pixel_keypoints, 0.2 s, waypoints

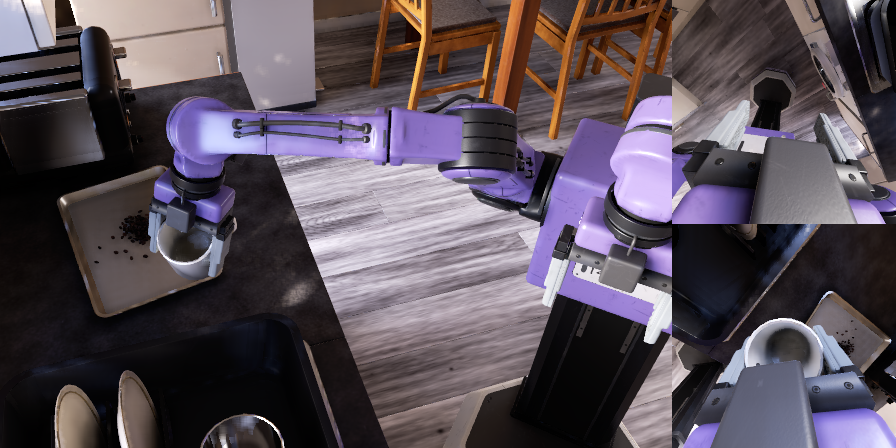R -210 40 952, -23 75 62, -92 -37 10, 80. L 278 88 706, 0 72 70, -89 -32 33, 94. Camera 1792, 0 -72 -70

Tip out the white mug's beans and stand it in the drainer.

R377489474397621451337589456 L799501500710595500820654500
